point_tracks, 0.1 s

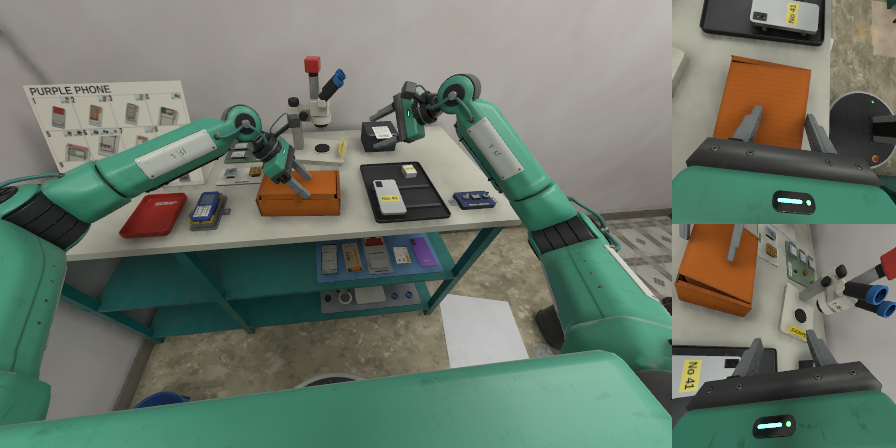R 113 -254 617, -69 8 72, -16 -99 -4, 64. L -82 -107 610, 58 51 63, 3 76 -64, 64. Base. Camera 470, 0 -67 -74
0: (417.5, 111.6, 0.531)
1: (378.2, 146.1, 0.619)
2: (373.6, 115.4, 0.616)
10: (271.5, 152.3, 0.534)
11: (303.8, 194.3, 0.583)
12: (305.7, 174.2, 0.637)
base: (0.000, 0.000, 0.000)

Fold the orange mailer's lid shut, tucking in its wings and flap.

0: (423.1, 110.8, 0.551)
1: (384.2, 143.3, 0.641)
2: (380.5, 113.4, 0.636)
10: (273.2, 154.5, 0.548)
11: (304.2, 196.2, 0.589)
12: (306.4, 179.0, 0.646)
